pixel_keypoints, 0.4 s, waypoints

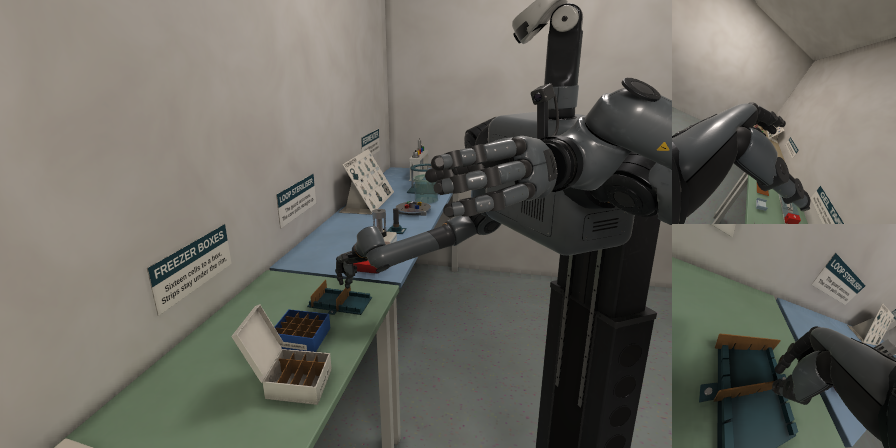R 31 193 1510, -4 92 38, -49 -35 80, 2, tips 17 33 124, 25 59 125, 6 44 75, -13 40 66. L 115 -54 498, -97 20 14, 12 -10 99, 96, tips 17 13 122, 29 -106 123, 6 -107 125, -18 -107 121. Camera 757, -7 -94 -33

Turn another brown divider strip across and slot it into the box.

R510540503509590505508588499t500500500i500499500m500500500r500501499 L716389500598425500610424500
